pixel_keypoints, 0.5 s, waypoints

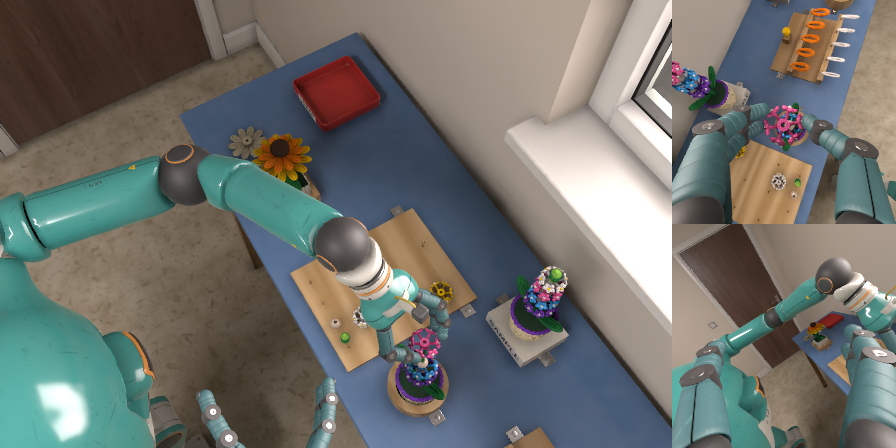R -78 204 800, -22 -82 53, 91 3 42, 126, tips 0 -75 146, 12 74 147, -12 74 147. L 133 176 1017, 53 64 56, -66 72 -20, 37, tips 0 28 145, 12 -24 146, -12 -29 147. Base. Camera 2014, -5 -47 -88

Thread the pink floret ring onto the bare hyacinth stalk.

R451889500 L549614516578699516596667513t500495499i500500500m500507499 B500500500
